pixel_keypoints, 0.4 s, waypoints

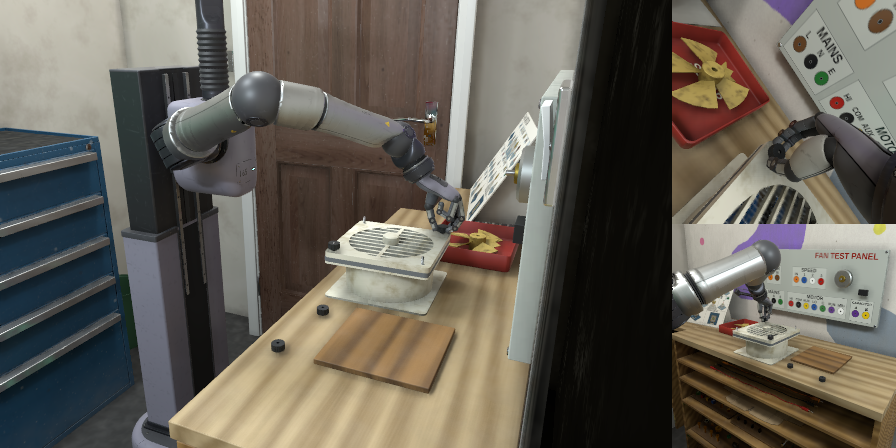R 218 5 1067, -1 94 33, 96 10 -26, 14, tips 11 26 104, 20 53 105, 5 53 105, -9 36 47. Base. Camera 463, 0 -94 -33

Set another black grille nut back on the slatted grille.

R609417500602500504608505495t502512496i499496499m500494498r500500500 B500500500
